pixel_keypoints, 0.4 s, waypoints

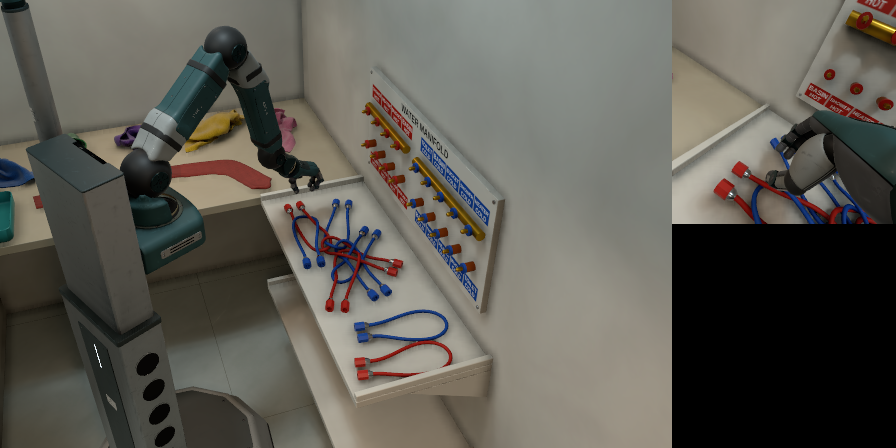R -96 -109 2088, -9 59 80, 90 -31 32, 30, tips 15 24 124, 21 70 125, 4 69 125. Base. Camera 2046, 0 -81 -59

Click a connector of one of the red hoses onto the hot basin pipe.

R465397511455437513473427514t500500500i500500499m500500500 B500500500
